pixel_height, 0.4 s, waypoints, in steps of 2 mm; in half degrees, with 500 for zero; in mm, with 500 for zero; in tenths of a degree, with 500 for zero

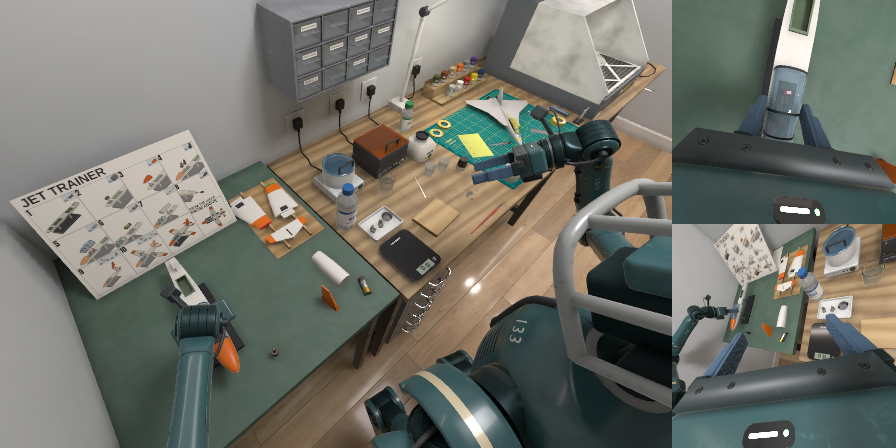R 330 473 528, -84 53 14, 41 43 81, 110. L -272 705 266, -28 90 34, 77 0 64, 46. Base. Camera 1582, 2 78 62, 100 -2 0

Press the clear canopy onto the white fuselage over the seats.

R478171554 L208324429500500500486 B500500500
